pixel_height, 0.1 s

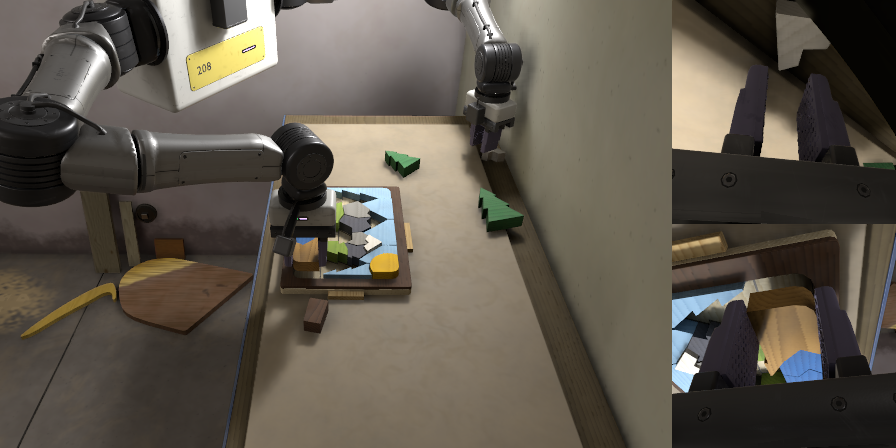R -48 581 683, 1 100 -1, -100 1 2, 41. L 311 606 1072, 0 100 0, 51 0 -86, 24. Base. Camera 653, 0 61 79, 100 0 0

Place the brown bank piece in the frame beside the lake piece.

R305256064500500500493 L482145037500500500500 B500500500
